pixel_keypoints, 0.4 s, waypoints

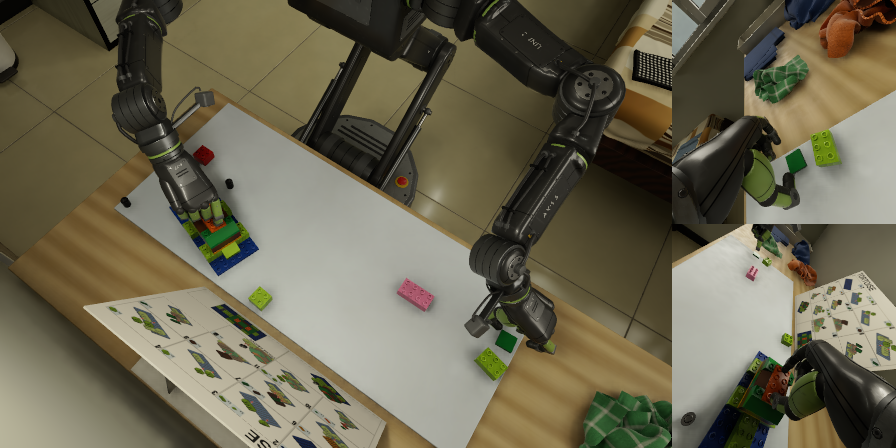R -239 -25 879, -4 47 88, 62 70 -35, 20, tips 16 25 124, 15 75 125, 6 45 63, -10 43 56, -22 42 51. L 319 203 851, -2 45 89, -85 -48 22, 29, tips 16 -16 107, 16 -77 107, 6 -43 74, -10 -41 66, -21 -39 59. Base. Camera 877, 3 -46 -89

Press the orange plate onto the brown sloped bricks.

R361436527371478522378492529t501515496i502486497m500500500r500500500l501500501 L701639500659654501687678499t500500500i500500500m500500500r500500500l500500501 B500500500
